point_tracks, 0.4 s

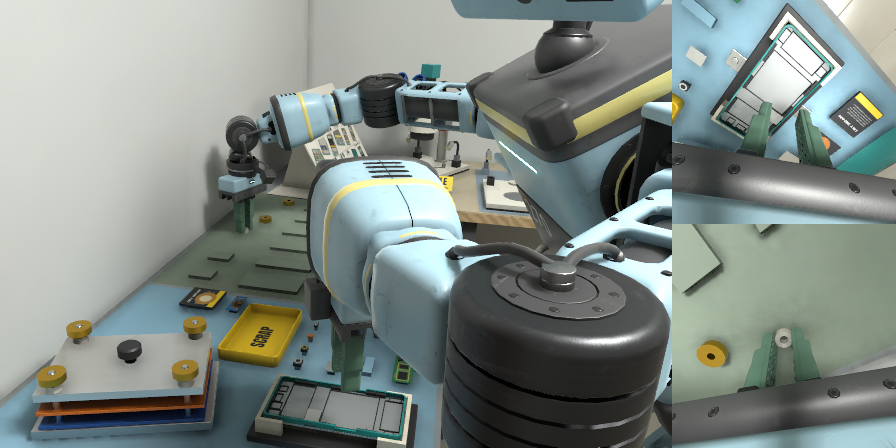R -207 3 1254, -3 94 34, -50 28 -82, 17. L 11 165 625, -3 94 35, 27 34 -90, 27. Base. Camera 1221, 3 -94 -35
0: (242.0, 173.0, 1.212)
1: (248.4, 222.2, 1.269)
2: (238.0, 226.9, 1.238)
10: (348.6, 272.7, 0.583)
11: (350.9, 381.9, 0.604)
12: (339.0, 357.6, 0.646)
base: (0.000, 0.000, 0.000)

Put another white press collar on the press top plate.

0: (253.7, 153.6, 1.177)
1: (259.1, 205.4, 1.231)
2: (250.0, 209.3, 1.204)
